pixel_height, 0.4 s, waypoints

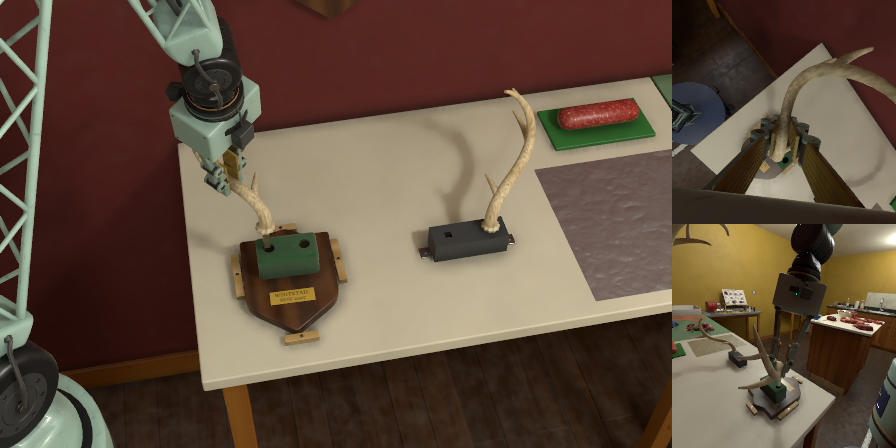R -210 1102 1086, -5 97 26, 60 -18 78, 19. Camera 1312, -2 75 66, 100 2 0

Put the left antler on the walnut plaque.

R226177206500500500482
